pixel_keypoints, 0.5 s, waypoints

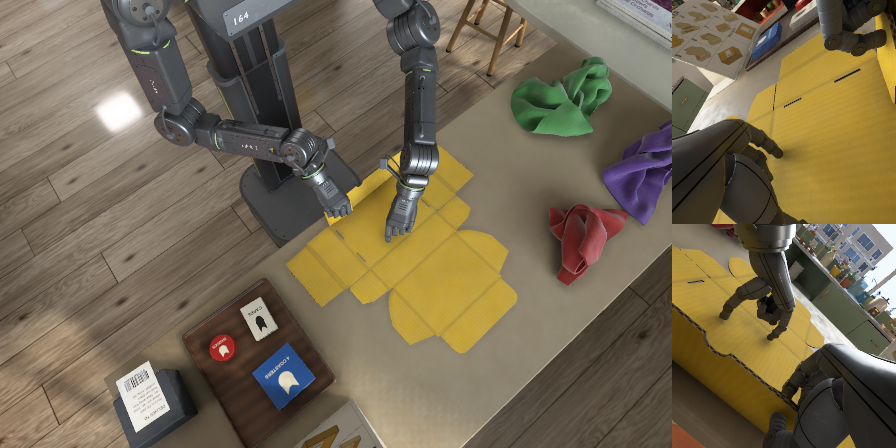R 12 -35 989, 13 45 88, 64 64 -42, 3, tips 14 24 91, 17 42 89, 5 37 56, -8 34 50, -18 33 45. L 146 5 998, 6 38 92, 37 -87 34, 47, tips 13 1 104, 13 -81 104, 5 -37 62, -8 -34 55, -18 -33 50. Base. Camera 944, -6 -38 -92

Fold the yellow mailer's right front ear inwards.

R500444495502476498510486495t500500499i500499499m500500501r500500501l500500501 L560472510559489507553516512t500492502i501509503m500500500r500500500l500500499 B500500500
